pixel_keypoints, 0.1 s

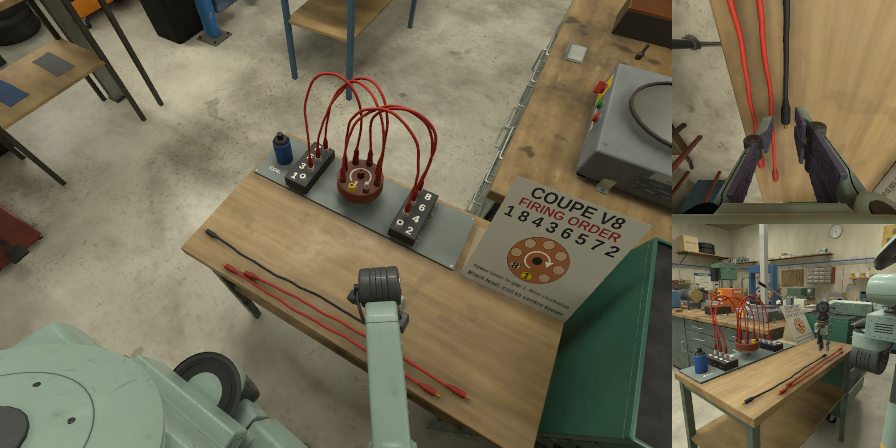R 123 253 765, 19 59 79, 53 -74 42, 27. Base. Camera 851, -1 -51 -86

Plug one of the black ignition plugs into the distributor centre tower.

R551633501548673504557647503
